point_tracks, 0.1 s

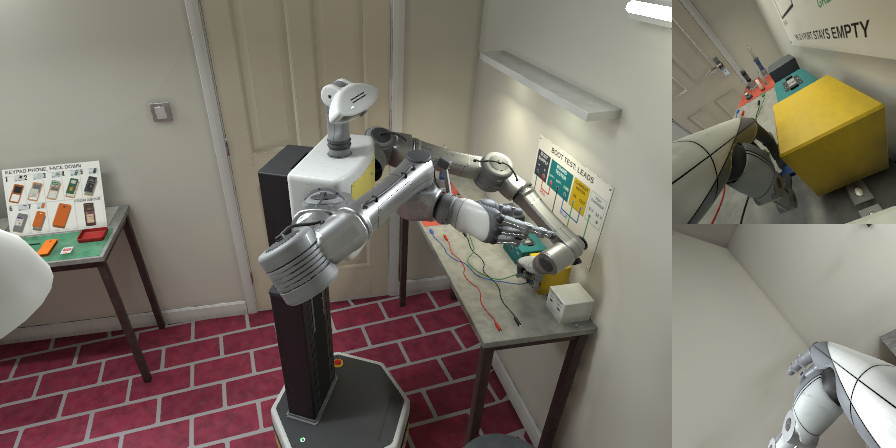R 379 -6 903, 99 8 15, 10 42 -90, 74, tips 9 -10 133, 16 112 134, 6 47 81, -11 44 73. L 660 204 1594, 12 80 59, 26 55 -80, 0, tips 18 -42 121, 21 -67 123, 7 -48 68, -11 -47 60. Base. Camera 1894, -5 -84 -53
0: (472.3, 215.0, 0.885)
1: (519.7, 210.3, 0.945)
2: (543.0, 230.5, 0.861)
3: (0.009, -0.010, 0.133)
4: (0.016, 0.112, 0.134)
5: (0.006, 0.047, 0.081)
6: (-0.011, 0.044, 0.073)
10: (533.1, 256.1, 1.523)
11: (530.2, 284.7, 1.586)
12: (526.7, 280.9, 1.601)
13: (0.018, -0.042, 0.121)
14: (0.021, -0.067, 0.123)
15: (0.007, -0.048, 0.068)
16: (-0.011, -0.047, 0.060)
base: (0.000, 0.000, 0.000)

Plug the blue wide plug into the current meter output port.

0: (475.2, 218.9, 0.887)
1: (522.9, 217.2, 0.944)
2: (543.3, 234.9, 0.870)
3: (0.010, -0.001, 0.134)
4: (0.016, 0.100, 0.136)
5: (0.007, 0.047, 0.081)
6: (-0.011, 0.044, 0.072)
10: (533.7, 256.2, 1.523)
11: (530.7, 284.8, 1.586)
12: (527.2, 281.0, 1.602)
13: (0.021, -0.058, 0.114)
14: (0.022, -0.049, 0.114)
16: (-0.011, -0.047, 0.061)
